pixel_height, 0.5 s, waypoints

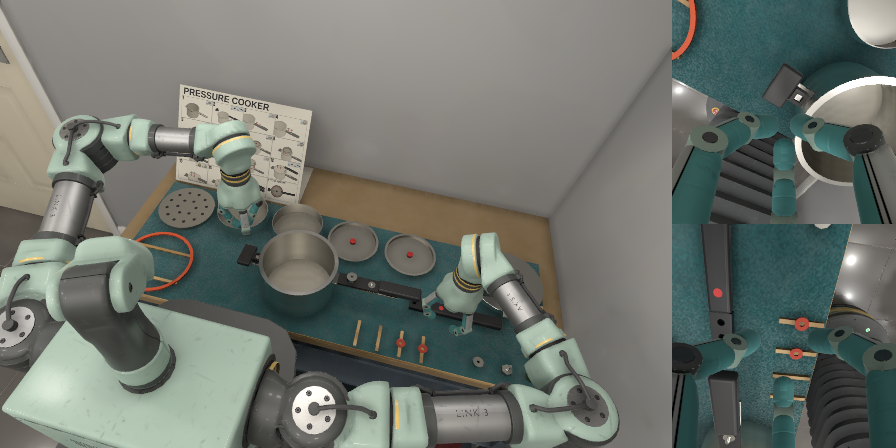R 309 829 442, 0 100 0, -59 0 -80, 44, tips 0 -30 147, 26 15 147, -26 14 146. L -164 749 620, 0 100 0, 66 1 75, 13, tips 0 15 147, 12 -7 146, -12 -7 146. Base. Camera 976, 5 76 64, 100 -7 0

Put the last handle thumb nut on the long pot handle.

R482355060500455500501t500499500i500501500m500500500 L243223226500500500501t500500500i500500500m500500500 B500500500
